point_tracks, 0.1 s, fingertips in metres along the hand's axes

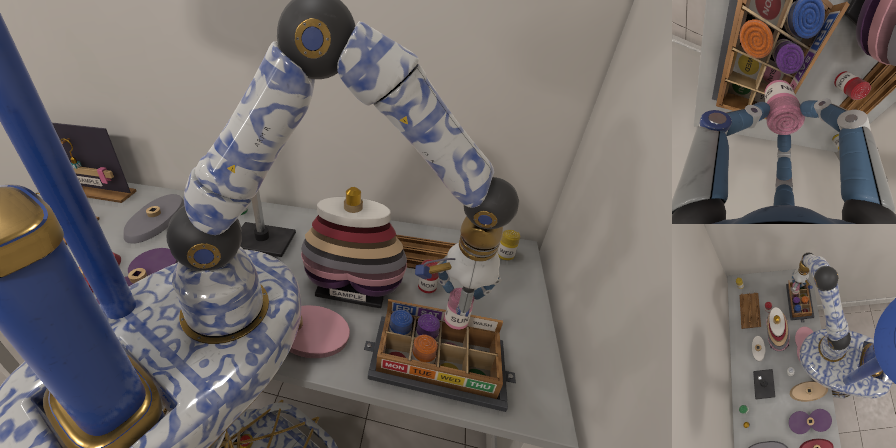R 241 138 750, 8 67 74, 31 -72 62, 40, tips 0 -26 146, 26 14 146, -24 14 146. Base. Camera 740, -2 -80 -60
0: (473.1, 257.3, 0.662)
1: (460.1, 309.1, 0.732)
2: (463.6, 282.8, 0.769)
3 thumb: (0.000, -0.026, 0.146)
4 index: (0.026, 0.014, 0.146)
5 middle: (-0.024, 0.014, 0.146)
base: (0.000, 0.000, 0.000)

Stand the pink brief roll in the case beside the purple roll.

0: (473.3, 259.1, 0.664)
1: (460.8, 307.3, 0.738)
2: (463.5, 287.3, 0.767)
3 thumb: (0.000, -0.012, 0.141)
4 index: (0.007, 0.004, 0.138)
5 middle: (-0.005, 0.004, 0.138)
